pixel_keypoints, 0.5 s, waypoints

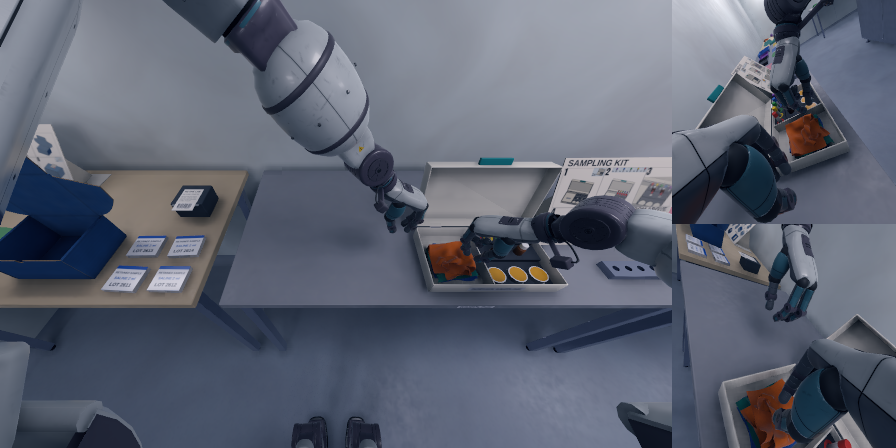R 385 83 627, 0 65 76, -65 -58 49, 0, tips 22 43 152, 24 73 154, 9 54 92. L 185 8 645, 0 64 77, -98 16 -13, 21, tips 22 -37 153, 30 -79 155, 6 -78 154. Base. Head 0 50. Camera 671, 0 -64 -77

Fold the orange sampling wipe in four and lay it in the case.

R643510540626554529619542540t500497501i500504501m500501500 L547461501535508499545505501t500501500i500500500m500500501 B500500500 E500500
